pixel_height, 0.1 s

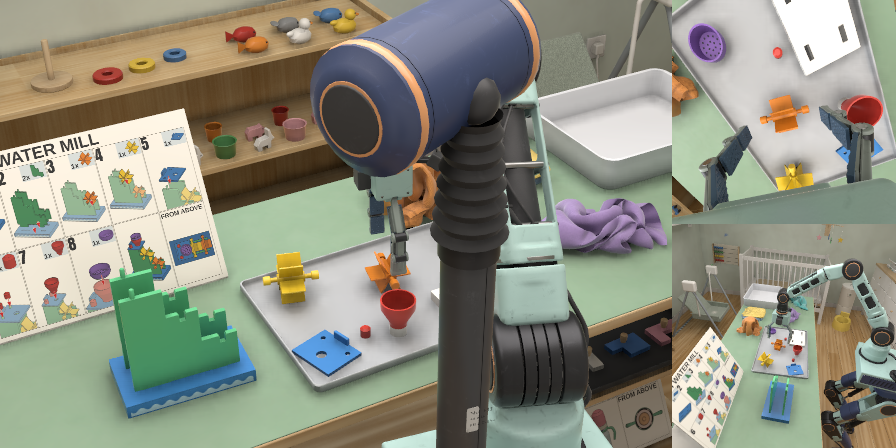R 51 987 1465, 0 100 1, 24 1 -97, 114. Base. Camera 1070, -2 54 84, 100 3 0

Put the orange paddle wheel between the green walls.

R386257062499500500500
